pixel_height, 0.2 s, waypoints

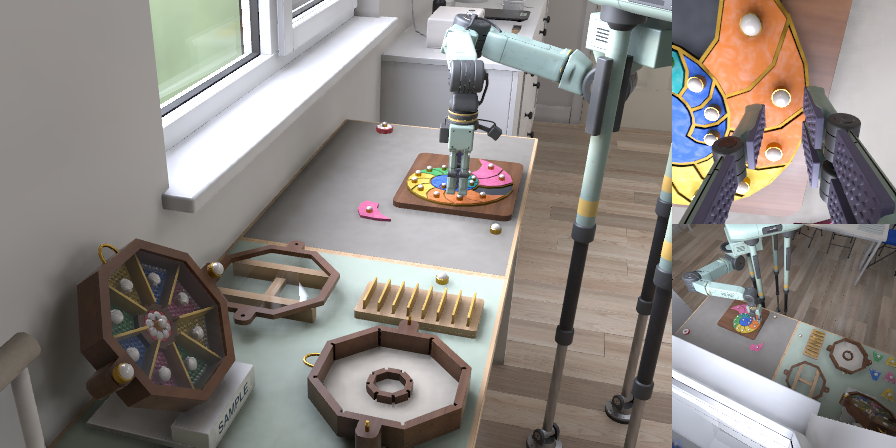R 272 693 1568, 0 100 0, -17 0 -99, 27. Base. Camera 756, 0 45 89, 100 0 0

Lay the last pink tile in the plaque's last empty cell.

R439177079500506499503 B500500500
